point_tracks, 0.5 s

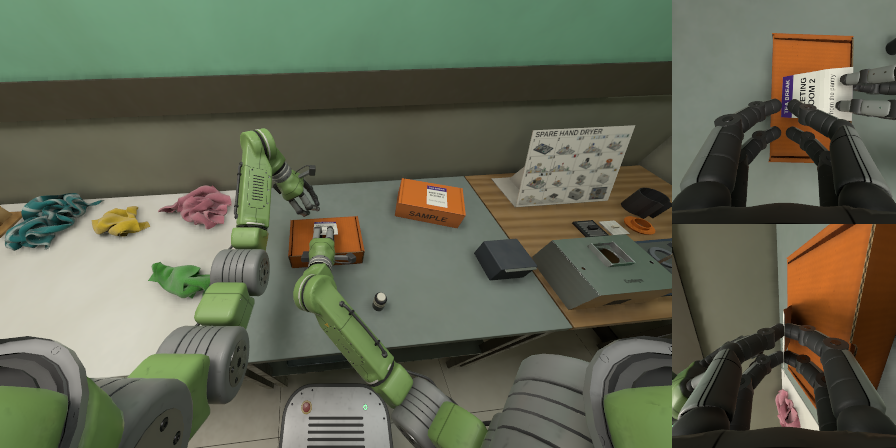R -32 31 716, 5 -47 88, 4 88 47, 0, tips 19 -4 145, 18 6 146, -18 4 146, -18 -6 146. L -80 -55 749, 45 55 70, 8 76 -64, 6, tips 18 11 147, 18 -11 147, -18 -11 146, -18 10 147. Base. Head 0 50. Camera 698, 0 -64 -76
0: (320.9, 256.0, 0.610)
1: (324.6, 230.1, 0.711)
2: (325.0, 235.6, 0.720)
3: (0.019, -0.004, 0.145)
4: (0.018, 0.006, 0.146)
5: (-0.018, 0.004, 0.146)
6: (-0.018, -0.006, 0.146)
10: (288.7, 181.6, 0.665)
11: (310.6, 209.1, 0.741)
12: (310.5, 203.5, 0.757)
13: (0.018, 0.011, 0.147)
14: (0.018, -0.011, 0.147)
15: (-0.018, -0.011, 0.146)
16: (-0.018, 0.010, 0.147)
base: (0.000, 0.000, 0.000)
head: (0.000, 0.868)

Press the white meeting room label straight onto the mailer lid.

0: (321.2, 253.5, 0.611)
1: (324.8, 231.4, 0.718)
2: (325.2, 237.2, 0.725)
3: (0.019, 0.014, 0.134)
4: (0.018, -0.023, 0.127)
5: (-0.018, -0.024, 0.128)
6: (-0.018, 0.024, 0.127)
10: (296.9, 186.5, 0.678)
11: (317.6, 213.1, 0.754)
12: (317.3, 207.4, 0.771)
13: (0.019, 0.011, 0.147)
15: (-0.018, -0.011, 0.147)
16: (-0.018, 0.011, 0.147)
head: (0.001, 0.867)
